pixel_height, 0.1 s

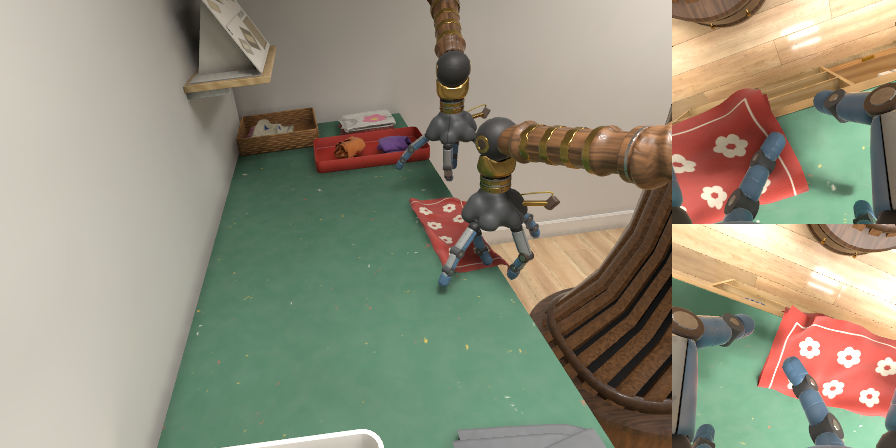R 257 557 1113, 2 100 4, -35 5 -94, 47, tips 0 -55 179, 141 0 160, 0 12 179, -140 0 160. L 283 624 799, 3 100 -4, 52 -5 -85, 46, tips 0 55 179, 139 0 161, 0 -11 179, -140 0 160. Base. Camera 644, -5 52 85, 99 10 0

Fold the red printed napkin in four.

R449172087500500500501t500500500i500500500m500500500r501500500 L488260019500500500501t500501501i501500499m499499501r501500500 B500500500
